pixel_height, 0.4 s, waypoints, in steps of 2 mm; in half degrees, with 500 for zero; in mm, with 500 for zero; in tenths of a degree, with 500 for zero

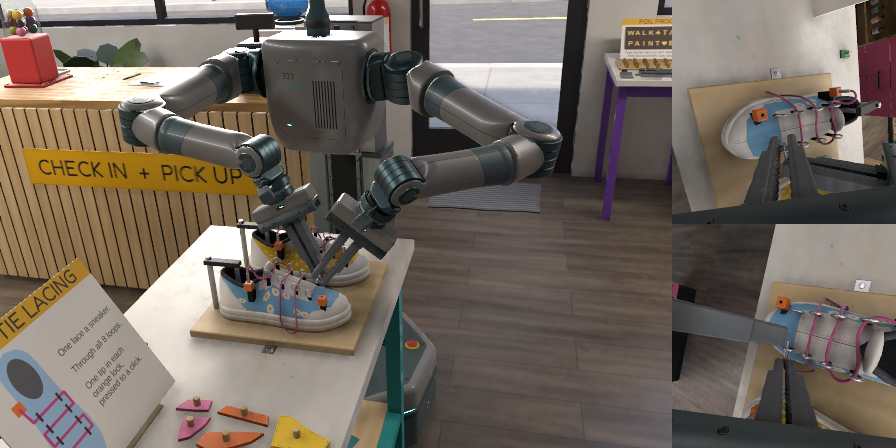R -74 653 1146, 40 90 -19, -89 43 15, 5. L -65 639 1098, -58 80 17, -77 -60 21, 12. Base. Camera 1574, -3 43 90, 100 6 0

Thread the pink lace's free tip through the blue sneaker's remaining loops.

R316271460500500500495 L317279461 B500500500
